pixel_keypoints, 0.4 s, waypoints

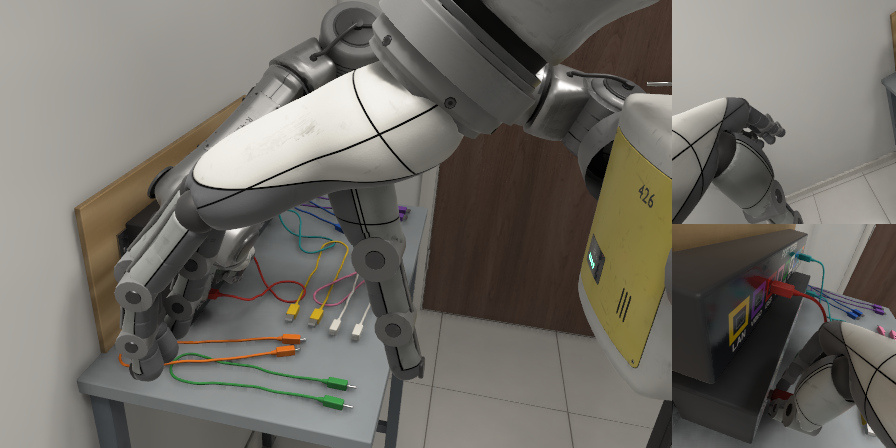R -206 104 947, -39 75 53, 27 -45 85, 3, tips 16 37 134, 17 64 135, 8 49 68, -11 47 60. L -25 57 301, -3 89 46, 100 7 -6, 104, tips 9 10 133, 25 -112 135, 6 -113 135, -11 -113 131. Base. Camera 585, 4 -89 -46

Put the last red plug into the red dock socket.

R394513501367603499375589503t500498500i500503500m500500500r500500500 L447322501
